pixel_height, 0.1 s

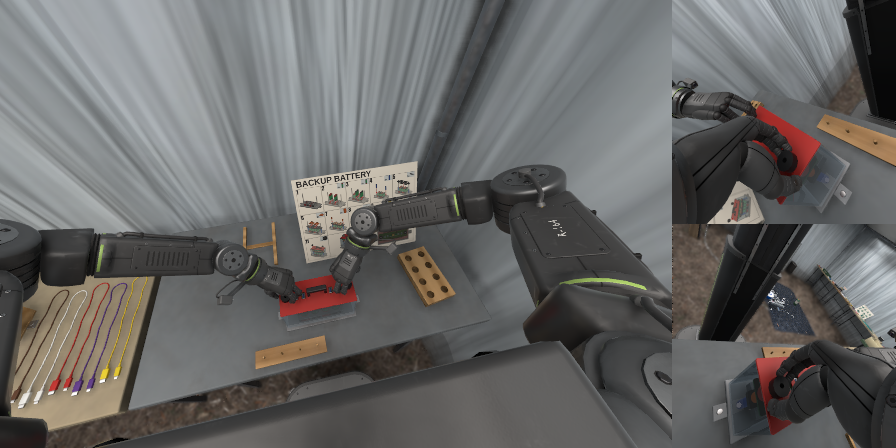R 32 611 257, 0 100 1, -58 1 -82, 27, tips 11 19 104, 19 60 105, 4 59 105, -8 35 48, -19 35 44. L -138 612 220, -2 100 0, -99 -2 11, 29, tips 13 -18 104, 20 -60 105, 5 -61 105, -8 -34 55, -18 -33 49. Base. Camera 753, 0 80 61, 100 0 0

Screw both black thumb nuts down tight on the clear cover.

R346283142499462500501t500500500i501500500m501501500r500498502l501499503 L284296141501464498501t500501500i500499500m500499500r500500500l500500500 B500500500
